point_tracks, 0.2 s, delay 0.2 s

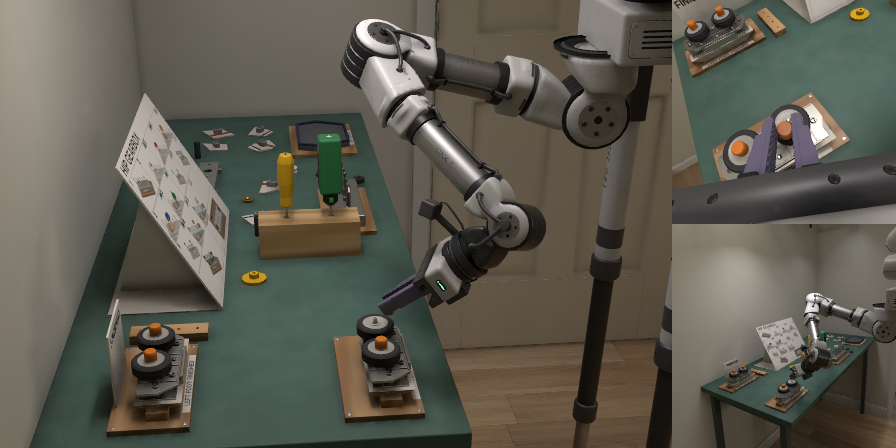R 80 114 1371, -74 49 46, 28 -40 88, 17. Base. Camera 781, -1 -91 -41
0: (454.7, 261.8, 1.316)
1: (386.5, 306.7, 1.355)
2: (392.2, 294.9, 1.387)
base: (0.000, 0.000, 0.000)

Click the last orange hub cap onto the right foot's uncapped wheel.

0: (455.6, 262.6, 1.319)
1: (389.1, 304.6, 1.366)
2: (392.2, 298.2, 1.383)
